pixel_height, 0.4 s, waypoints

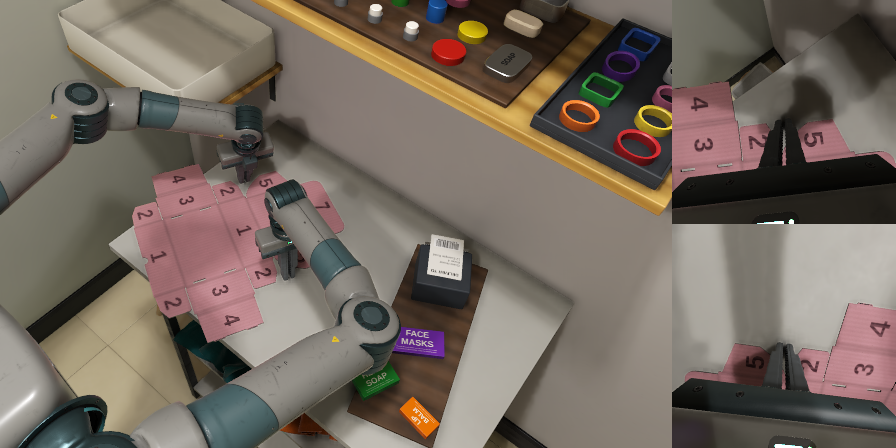R -50 1129 740, 0 100 0, -91 0 -41, 6. L -181 1125 1034, -12 96 27, 91 0 41, 6. Base. Camera 1142, 4 78 62, 100 -6 0

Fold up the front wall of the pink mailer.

R290273009500495500502 L243182013500495500502 B500500500
